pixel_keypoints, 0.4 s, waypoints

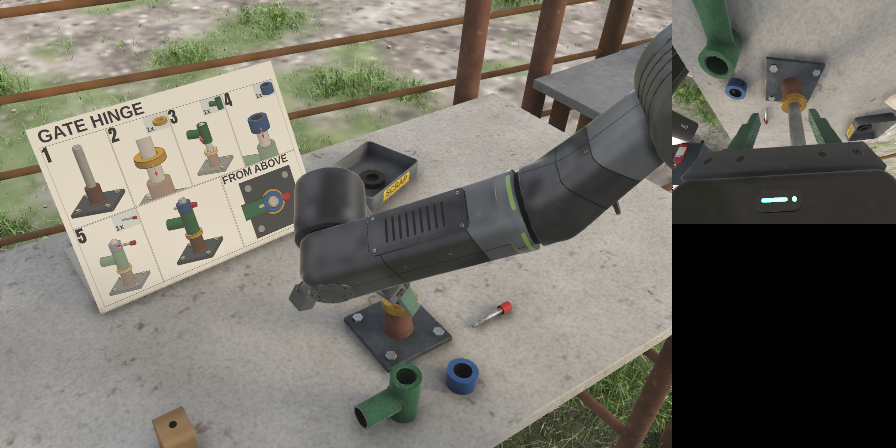R 71 90 861, 35 47 81, -70 -45 56, 70. Camera 742, 0 -78 -62

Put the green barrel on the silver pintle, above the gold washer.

R567579454590712429546645443
